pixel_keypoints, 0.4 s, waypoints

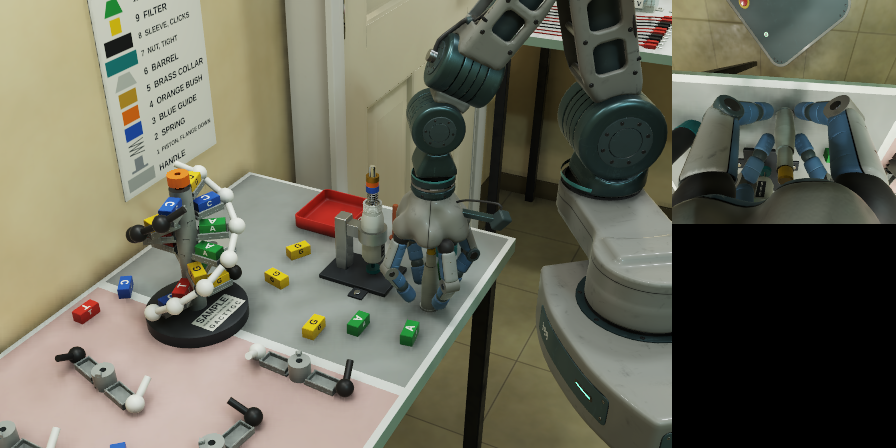R 136 90 1177, 3 85 52, -94 20 -26, 44, tips 0 -31 157, 31 0 158, 0 31 157, -32 0 158. Base. Camera 727, -3 -85 -52

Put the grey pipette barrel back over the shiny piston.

R594486500612584501570599500t500499501i500500500m500500500r500500500 B500500500
